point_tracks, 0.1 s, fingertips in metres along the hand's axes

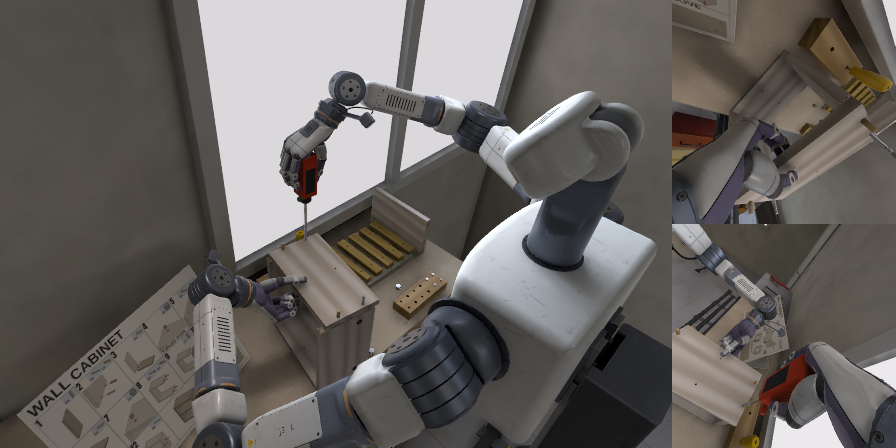R -71 -97 1034, -9 79 61, -82 29 -50, 36, tips 14 18 124, 21 69 126, 5 70 126, -13 60 122, -28 63 109. L -79 144 1044, 90 -26 36, 4 -76 -65, 26, tips 15 -26 124, 24 -67 125, 6 -67 125, -10 -40 66, -21 -40 59. Base. Camera 1031, 4 -77 -64
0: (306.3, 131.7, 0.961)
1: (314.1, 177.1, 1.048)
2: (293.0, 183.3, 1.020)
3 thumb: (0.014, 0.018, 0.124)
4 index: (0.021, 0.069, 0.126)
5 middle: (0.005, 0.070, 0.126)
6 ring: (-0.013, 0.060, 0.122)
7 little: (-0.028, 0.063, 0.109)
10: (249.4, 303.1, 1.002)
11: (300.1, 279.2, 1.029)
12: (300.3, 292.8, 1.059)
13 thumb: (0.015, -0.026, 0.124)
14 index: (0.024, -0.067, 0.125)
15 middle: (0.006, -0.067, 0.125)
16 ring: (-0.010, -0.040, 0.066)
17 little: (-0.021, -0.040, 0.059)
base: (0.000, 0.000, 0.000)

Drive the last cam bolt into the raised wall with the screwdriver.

0: (306.8, 131.7, 0.960)
1: (312.0, 178.7, 1.042)
2: (295.1, 181.4, 1.026)
3 thumb: (0.017, 0.052, 0.113)
4 index: (0.020, 0.046, 0.118)
5 middle: (0.004, 0.055, 0.121)
6 ring: (-0.013, 0.062, 0.123)
10: (249.6, 303.1, 1.001)
11: (300.2, 279.2, 1.029)
12: (300.4, 292.8, 1.059)
13 thumb: (0.015, -0.025, 0.124)
15 middle: (0.006, -0.068, 0.125)
17 little: (-0.022, -0.040, 0.059)
